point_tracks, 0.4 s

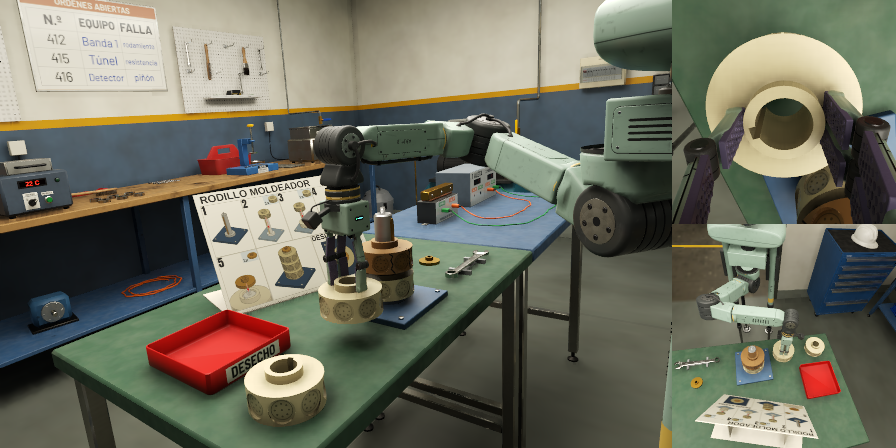R 25 101 862, 8 97 22, -59 -13 80, 57. Base. Camera 1213, -8 -97 -22
0: (343.5, 214.6, 0.836)
1: (361.4, 282.1, 0.832)
2: (336.0, 272.7, 0.893)
base: (0.000, 0.000, 0.000)

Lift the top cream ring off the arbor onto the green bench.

0: (344.8, 245.4, 0.844)
1: (360.2, 311.5, 0.845)
2: (338.9, 301.9, 0.896)
